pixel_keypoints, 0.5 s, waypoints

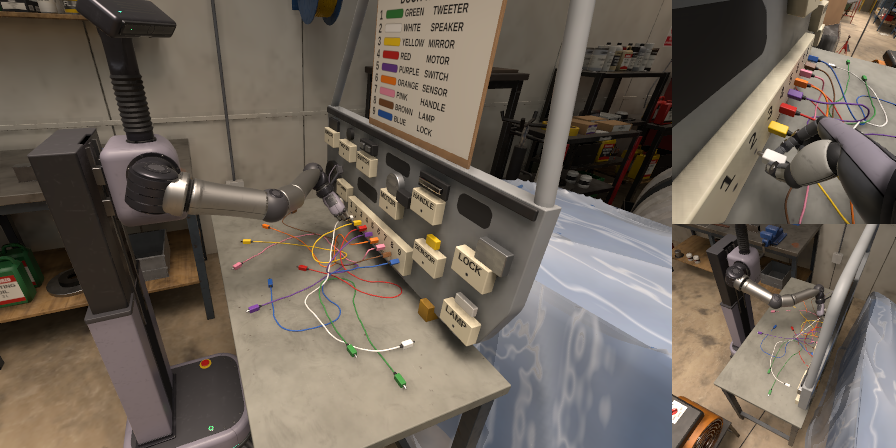R 43 -25 1225, 46 52 72, 30 67 -68, 3, tips 13 29 104, 14 51 105, 6 38 53, -8 36 47. Base. Camera 673, 3 -88 -48

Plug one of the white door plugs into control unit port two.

R497459502512486499513489505t503510497i501490497m500500500r500500500 B500500500
